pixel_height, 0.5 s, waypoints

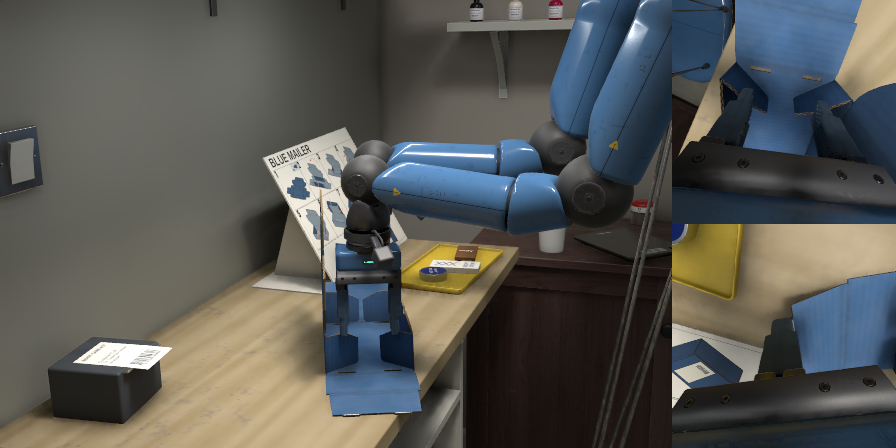R 58 491 1550, -1 99 16, 3 16 -99, 0. L 35 470 1225, -1 100 0, -100 -1 -3, 65. Base. Camera 541, -1 25 97, 100 3 0

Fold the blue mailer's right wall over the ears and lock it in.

R372290011464500498501 L367334055500499499501 B500500500
